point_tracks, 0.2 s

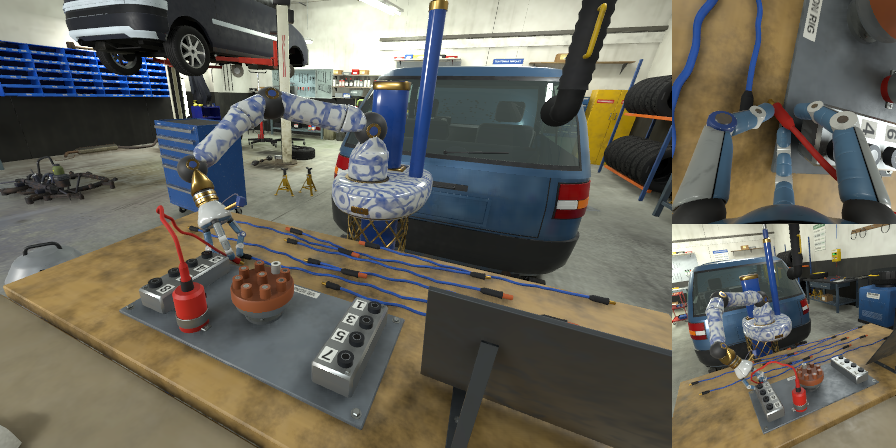R -278 82 802, 42 91 -2, -63 27 -73, 27, tips 0 -22 147, 19 11 146, -19 11 147. Base. Camera 432, 3 -92 -39
0: (211.8, 212.9, 0.804)
1: (238.1, 250.8, 0.819)
2: (222.4, 257.0, 0.784)
3: (0.000, -0.022, 0.147)
4: (0.019, 0.011, 0.146)
5: (-0.019, 0.011, 0.147)
base: (0.000, 0.000, 0.000)

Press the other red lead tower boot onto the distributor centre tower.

0: (212.2, 213.0, 0.805)
1: (236.0, 251.8, 0.814)
2: (225.3, 256.1, 0.790)
3: (0.000, -0.013, 0.147)
4: (0.012, 0.007, 0.146)
5: (-0.013, 0.007, 0.147)
